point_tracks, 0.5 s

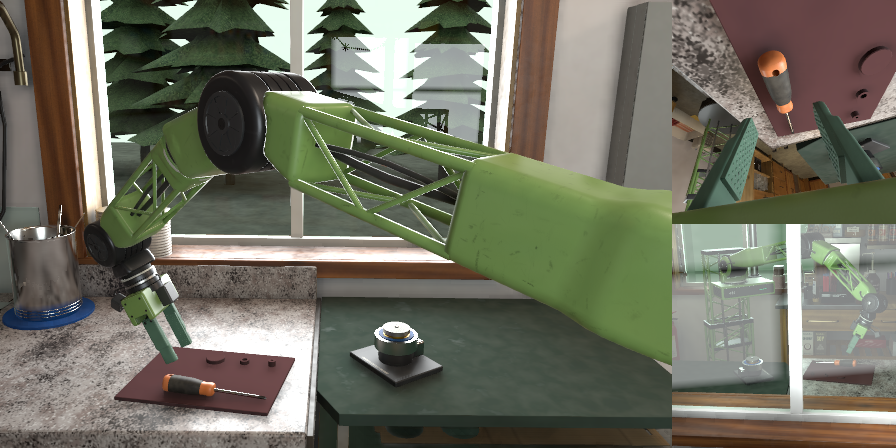R -297 240 1067, 41 90 16, 13 -23 96, 60. Base. Camera 581, 1 -97 -24
0: (148.4, 294.5, 1.048)
1: (169.3, 359.9, 1.028)
2: (186.1, 340.9, 1.106)
base: (0.000, 0.000, 0.000)

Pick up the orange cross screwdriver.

0: (143.8, 306.3, 1.050)
1: (165.6, 371.3, 1.031)
2: (182.0, 351.5, 1.109)
